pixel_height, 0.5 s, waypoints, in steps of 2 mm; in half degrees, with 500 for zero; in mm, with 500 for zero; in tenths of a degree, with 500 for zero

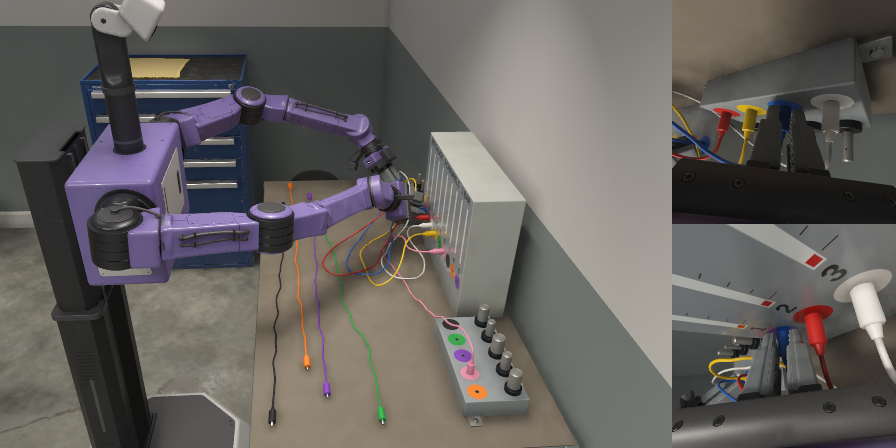R 236 740 1387, 66 50 55, 6 71 -71, 13. L 201 771 1587, 58 71 -41, 58 0 81, 12. Base. Camera 1684, 1 50 87, 100 -2 0

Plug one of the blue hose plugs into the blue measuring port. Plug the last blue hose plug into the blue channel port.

R418208472500501499487 L396186455500500501488 B501500500
